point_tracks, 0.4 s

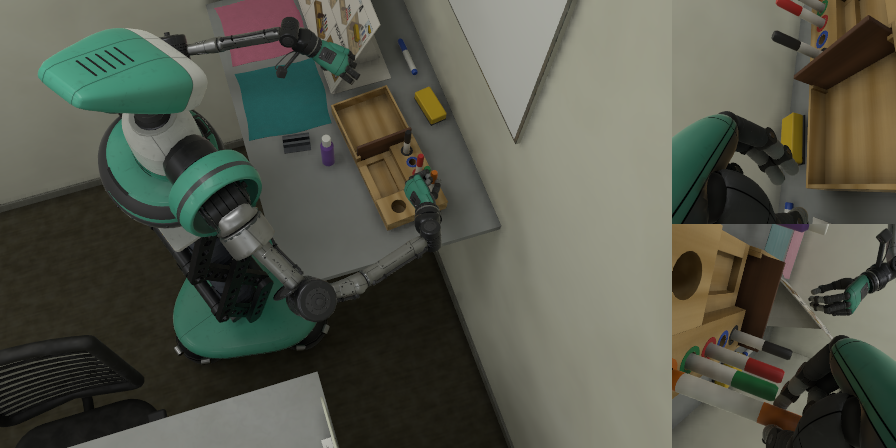R 251 -116 1793, 57 -50 65, -79 -55 27, 5, tips 15 32 124, 16 60 126, 7 44 65, -9 40 58, -20 38 54. L 28 -422 1943, 39 9 92, -79 -48 38, 27, tips 15 -26 124, 24 -68 126, 6 -67 125, -10 -40 66, -21 -39 60. Base. Camera 1761, -4 -40 -92
0: (407.8, 200.4, 1.715)
1: (435.0, 181.0, 1.790)
2: (427.0, 175.9, 1.797)
3: (0.015, 0.032, 0.124)
4: (0.016, 0.060, 0.126)
5: (0.007, 0.044, 0.065)
6: (-0.009, 0.040, 0.058)
7: (-0.020, 0.038, 0.054)
10: (328.1, 60.8, 1.833)
11: (338.3, 70.7, 1.952)
12: (351.4, 77.2, 1.934)
13: (0.015, -0.026, 0.124)
14: (0.024, -0.068, 0.126)
15: (0.006, -0.067, 0.125)
16: (-0.010, -0.040, 0.066)
17: (-0.021, -0.039, 0.060)
base: (0.000, 0.000, 0.000)

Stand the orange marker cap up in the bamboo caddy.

0: (407.7, 201.9, 1.724)
1: (433.9, 182.0, 1.799)
2: (427.6, 177.9, 1.805)
3: (0.016, 0.042, 0.121)
4: (0.017, 0.051, 0.123)
5: (0.007, 0.044, 0.066)
6: (-0.009, 0.040, 0.057)
7: (-0.019, 0.038, 0.054)
10: (328.0, 60.8, 1.833)
11: (338.3, 70.7, 1.952)
12: (351.3, 77.2, 1.934)
14: (0.024, -0.067, 0.126)
17: (-0.021, -0.039, 0.059)
